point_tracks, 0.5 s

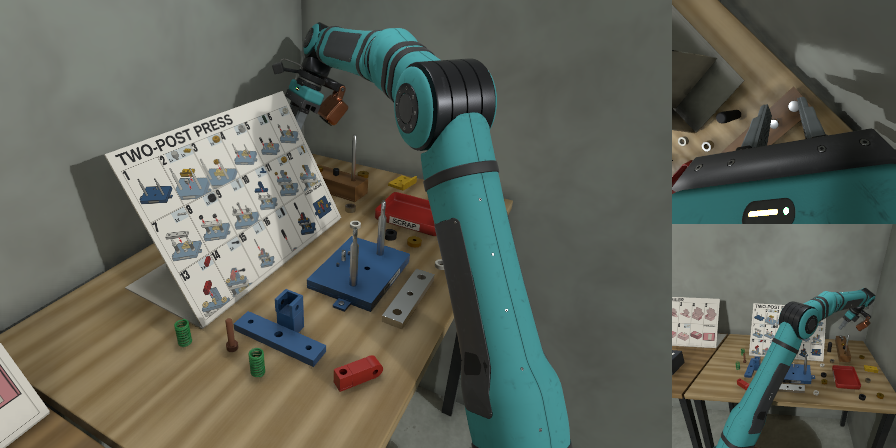R -117 -231 1187, -41 87 29, -44 -46 77, 38. Camera 530, 1 -86 -51
0: (306.9, 85.8, 1.153)
1: (292.6, 134.8, 1.165)
2: (284.3, 127.7, 1.210)

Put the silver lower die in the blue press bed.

0: (309.1, 100.7, 1.173)
1: (290.8, 147.1, 1.189)
2: (286.5, 139.2, 1.237)
